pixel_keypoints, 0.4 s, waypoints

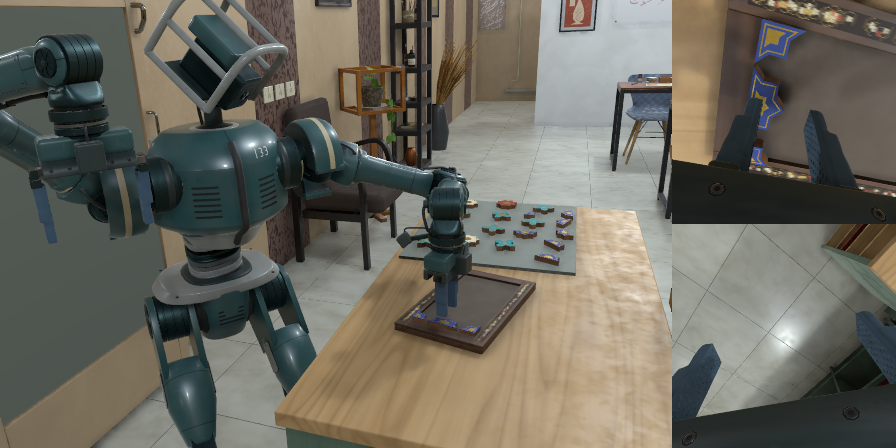R -312 -1 765, 5 94 32, 87 -20 46, 110. L 219 160 1138, 6 95 32, 56 -29 77, 35. Base. Camera 1384, -5 -94 -32

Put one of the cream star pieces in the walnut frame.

R248362500 L618480615619545627617570596 B500500500
